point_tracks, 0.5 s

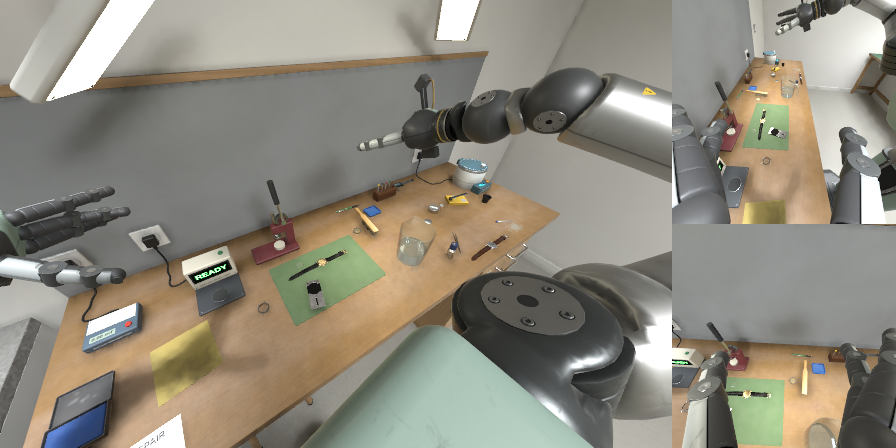R 125 -215 549, -50 -20 84, 81 -46 37, 126, tips 0 -76 145, 23 102 129, 0 74 147, -23 102 129. L -319 22 321, 79 -8 61, 54 56 -63, 126, tips 0 76 145, 23 -103 129, 0 -74 147, -23 -103 129. Base. Head -39 41. Camera 669, 0 -75 -66
0: (427.9, 128.0, 0.448)
1: (363.6, 145.3, 0.522)
2: (406.7, 126.4, 0.576)
3: (0.000, -0.076, 0.145)
4: (0.023, 0.102, 0.129)
5: (0.000, 0.074, 0.147)
6: (-0.023, 0.102, 0.129)
10: (-38.5, 251.5, 0.248)
11: (107.1, 274.5, 0.275)
12: (116.3, 211.3, 0.367)
13: (0.000, 0.076, 0.145)
14: (0.023, -0.103, 0.129)
15: (0.000, -0.074, 0.147)
16: (-0.023, -0.103, 0.129)
base: (0.000, 0.000, 0.000)
head: (-0.680, 0.721)

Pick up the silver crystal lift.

0: (427.8, 128.4, 0.450)
1: (363.7, 145.6, 0.523)
2: (406.6, 126.8, 0.578)
3: (0.000, -0.075, 0.145)
4: (0.023, 0.103, 0.129)
6: (-0.023, 0.103, 0.129)
10: (-36.8, 250.8, 0.249)
11: (108.2, 273.9, 0.276)
12: (117.0, 211.0, 0.368)
14: (0.023, -0.102, 0.129)
16: (-0.023, -0.102, 0.129)
base: (-0.048, -0.111, 0.029)
